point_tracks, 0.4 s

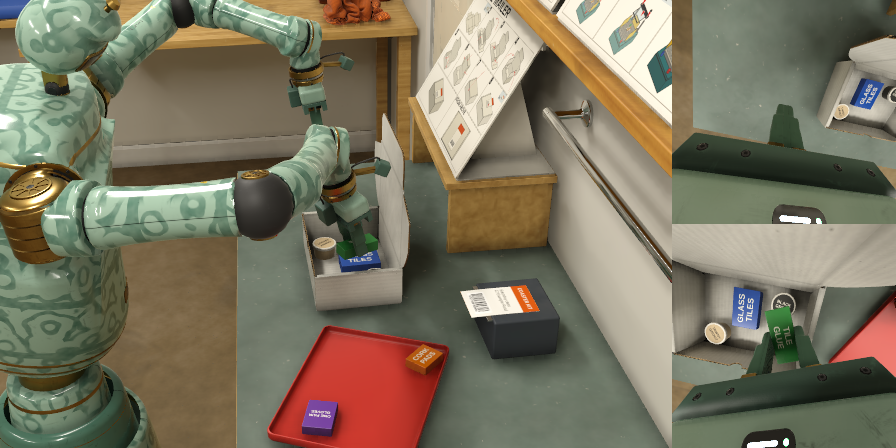R 34 36 1597, 24 76 60, 51 43 -75, 29. L -34 -182 1832, 17 85 50, 14 48 -86, 0. Base. Camera 933, -3 -87 -50
0: (338.0, 190.5, 1.525)
1: (347.1, 237.0, 1.615)
2: (361.4, 249.2, 1.579)
10: (307.5, 79.8, 1.772)
11: (319.2, 136.1, 1.824)
12: (318.0, 132.2, 1.841)
base: (0.000, 0.000, 0.000)

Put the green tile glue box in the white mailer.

0: (336.4, 164.9, 1.612)
1: (350.8, 212.7, 1.694)
2: (356.5, 222.1, 1.664)
10: (307.4, 79.8, 1.772)
11: (319.1, 136.1, 1.824)
12: (317.9, 132.2, 1.841)
